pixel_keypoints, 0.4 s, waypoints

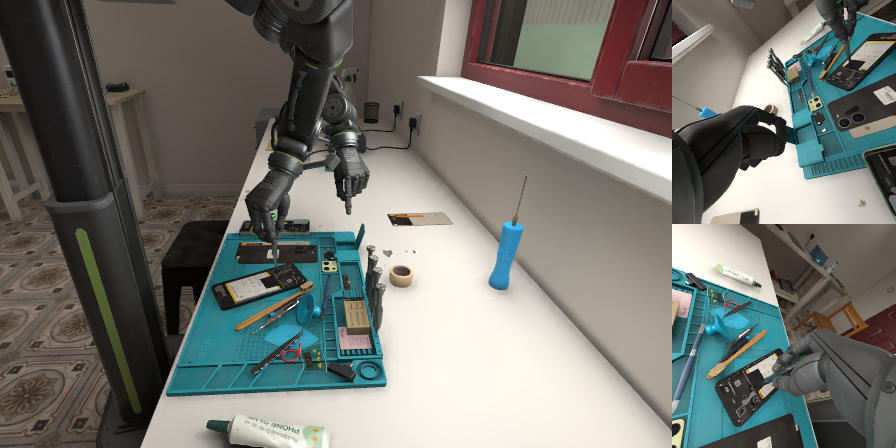R -112 23 684, -1 90 44, -58 35 -73, 1, tips 11 32 105, 20 47 106, 5 46 105, -8 34 52, -18 34 47. L 19 -51 850, -8 89 44, -38 -43 82, 0, tips 28 -65 79, 24 -89 104, 5 -33 54, -8 -32 49, -18 -31 46. Base. Camera 1180, 2 -89 -45

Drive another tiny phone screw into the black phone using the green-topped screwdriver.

R433423500441515497434520503t501504499i499497499m500499499r500500500l500500500 L512387500506462500509467500t500500500i500497498m500500500r500500500l500500500 B500500500
